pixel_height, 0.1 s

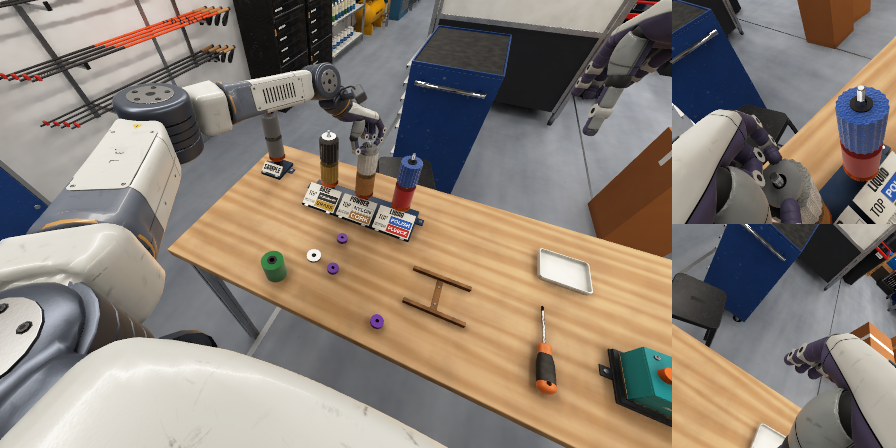R 361 191 373, 0 100 0, 43 0 90, 96, tips 15 -12 123, 21 106 124, 4 106 125, -13 107 122, -28 104 102. L 91 435 608, 20 95 -24, -76 0 -65, 21, tips 17 -22 106, 17 -71 108, 6 -45 63, -10 -43 56, -22 -42 51. Base. Head 25 51. Camera 646, 0 78 63, 100 0 0

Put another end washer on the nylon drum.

R587105455 L369150211500500500484t500494498i501507498m500500500r500501500l501501501
